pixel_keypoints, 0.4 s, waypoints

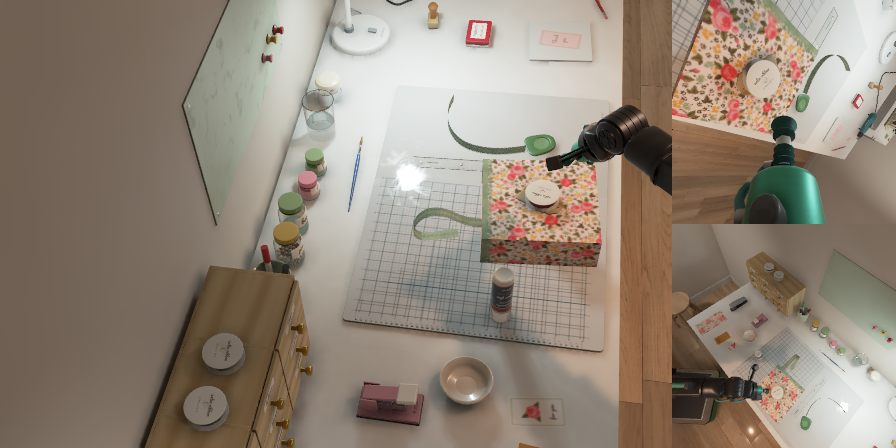R 427 -119 1721, -25 19 95, -62 -79 0, 40. Camera 1502, -8 -64 -76

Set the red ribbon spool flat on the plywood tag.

done
